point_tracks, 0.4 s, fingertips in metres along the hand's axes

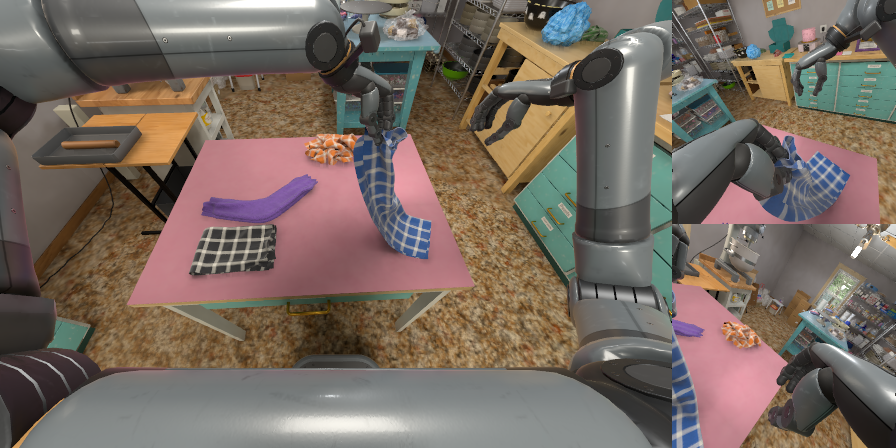R 336 -208 506, -14 51 85, -28 -85 46, 30, tips 17 23 124, 26 70 125, 6 70 125, -15 70 121. L 85 -169 443, 22 79 57, -64 56 -53, 0, tips 17 -45 120, 24 -57 125, 6 -56 123, -13 -51 121. Base. Head 0 54. Camera 695, 0 -58 -81
0: (531.0, 73.8, 0.403)
1: (490.4, 138.3, 0.494)
2: (477.5, 123.6, 0.517)
3 thumb: (0.017, 0.023, 0.124)
4 index: (0.026, 0.070, 0.125)
5 middle: (0.006, 0.070, 0.125)
6 ring: (-0.015, 0.070, 0.121)
10: (369.9, 65.4, 0.375)
11: (375.4, 139.5, 0.438)
12: (380.8, 135.9, 0.448)
13 thumb: (0.017, -0.045, 0.120)
14 index: (0.024, -0.057, 0.125)
15 middle: (0.006, -0.056, 0.123)
16 ring: (-0.013, -0.051, 0.121)
base: (0.000, 0.000, 0.000)
head: (-0.001, 0.949)

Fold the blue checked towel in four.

0: (543.6, 82.6, 0.410)
1: (503.6, 144.6, 0.502)
2: (489.2, 130.2, 0.524)
4 index: (0.025, 0.070, 0.125)
5 middle: (0.006, 0.069, 0.125)
6 ring: (-0.014, 0.070, 0.121)
10: (405.9, 34.2, 0.323)
11: (396.2, 123.9, 0.391)
12: (403.8, 121.3, 0.399)
13 thumb: (0.022, -0.069, 0.107)
14 index: (0.022, -0.038, 0.116)
15 middle: (0.006, -0.049, 0.120)
head: (-0.001, 0.947)
